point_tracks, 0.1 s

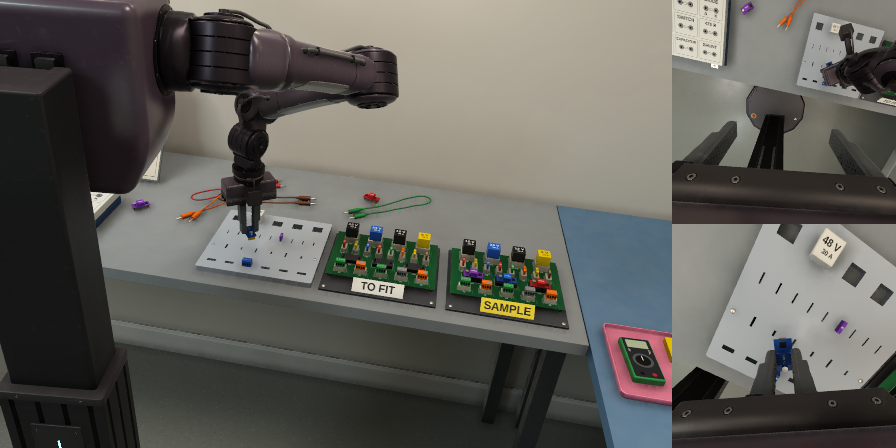R -194 5 1422, -6 85 52, 90 -17 39, 17. L -332 -266 1176, -6 85 52, 100 8 -1, 110. Base. Camera 824, 6 -85 -52
0: (247.7, 177.7, 1.359)
1: (240.3, 226.8, 1.415)
2: (256.0, 223.9, 1.429)
10: (149.3, 12.6, 1.114)
11: (190.1, 81.9, 1.176)
12: (120.1, 76.4, 1.177)
base: (0.000, 0.000, 0.000)

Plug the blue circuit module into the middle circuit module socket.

0: (262.8, 179.4, 1.357)
1: (258.2, 227.2, 1.418)
2: (267.2, 227.0, 1.421)
10: (149.1, 12.6, 1.114)
11: (190.0, 81.8, 1.176)
12: (120.0, 76.3, 1.177)
